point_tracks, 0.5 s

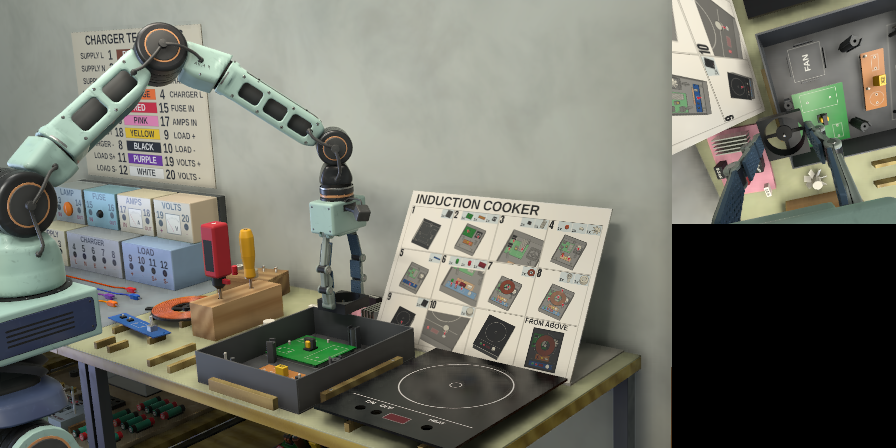R 14 130 1817, 6 97 22, -67 20 -72, 69. Base. Camera 613, -7 -98 -21
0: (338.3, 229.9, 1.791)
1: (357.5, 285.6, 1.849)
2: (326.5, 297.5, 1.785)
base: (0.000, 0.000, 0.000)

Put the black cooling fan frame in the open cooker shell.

0: (353.9, 252.7, 1.685)
1: (373.0, 311.5, 1.740)
2: (342.0, 324.3, 1.680)
